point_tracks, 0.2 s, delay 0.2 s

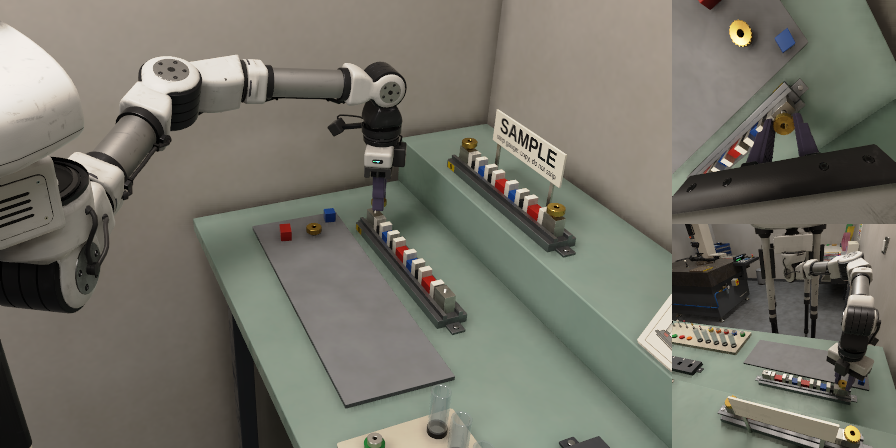R 80 -46 1377, 0 85 53, 15 -52 84, 26. Base. Camera 751, 1 -85 -52
0: (380.1, 139.5, 1.314)
1: (376.9, 204.6, 1.357)
2: (379.4, 192.2, 1.396)
base: (0.000, 0.000, 0.000)

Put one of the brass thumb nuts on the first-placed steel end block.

0: (377.4, 142.4, 1.318)
1: (374.5, 205.9, 1.366)
2: (376.5, 196.1, 1.396)
